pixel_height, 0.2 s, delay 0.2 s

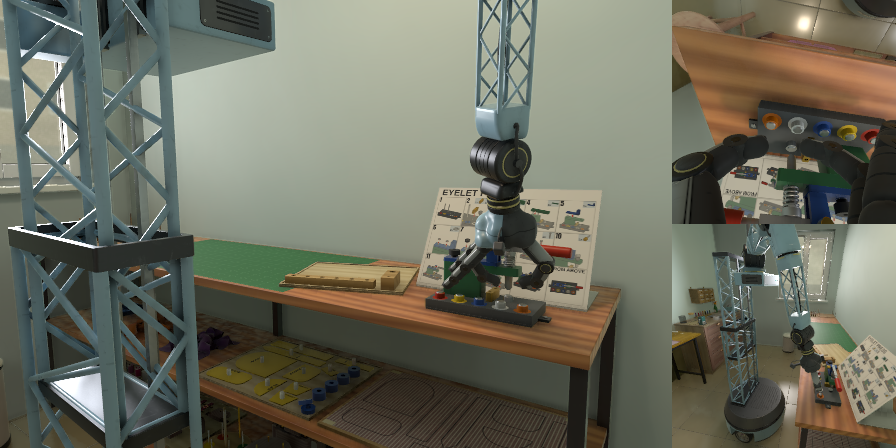R 359 249 951, 20 94 29, -86 3 50, 36, tips 0 -31 158, 30 122 159, 0 29 160, -30 125 157. Base. Camera 332, 0 12 99, 100 1 0

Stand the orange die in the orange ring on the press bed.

R490269114500500500532t500483517i500502498m500516516r500499501 B500500500
